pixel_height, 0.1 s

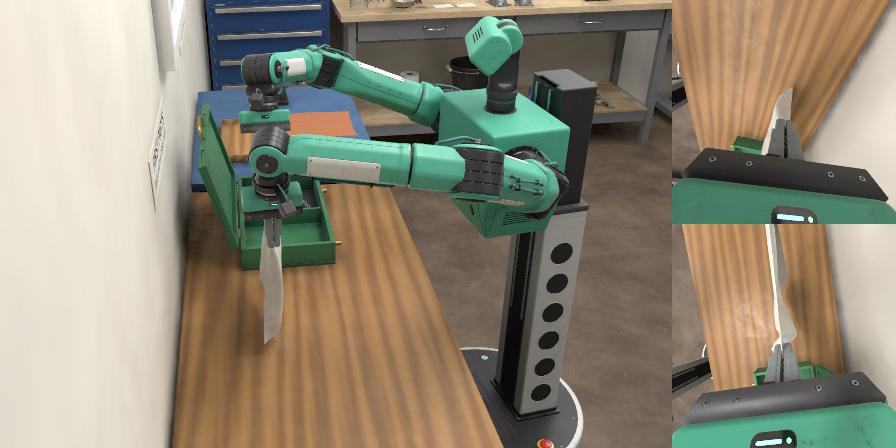R -160 712 1590, 5 94 -33, -99 0 -14, 2. L -129 749 1311, -3 98 19, -98 1 -21, 2. Base. Camera 1064, 0 48 88, 100 1 0

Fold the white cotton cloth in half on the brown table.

R266163353500501500498 L273240315498500500501 B500500500
